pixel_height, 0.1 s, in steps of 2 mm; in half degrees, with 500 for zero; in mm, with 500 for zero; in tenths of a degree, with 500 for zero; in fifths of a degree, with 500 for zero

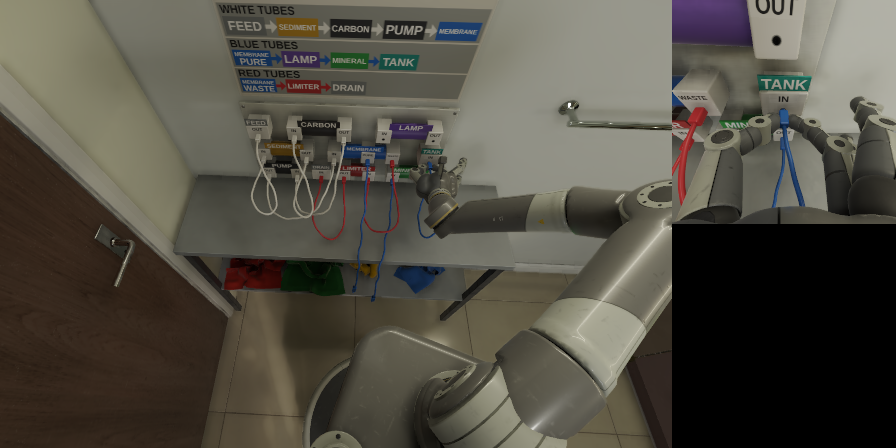R 297 797 666, 10 41 91, 99 -1 -10, 7, tips 0 -16 174, 30 95 176, 0 14 177, -30 95 177. Base. Head 22 60. Camera 1770, 0 86 50, 100 0 0

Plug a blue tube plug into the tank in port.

R429166486501500500493t500520490i500501500m500466481r500500500
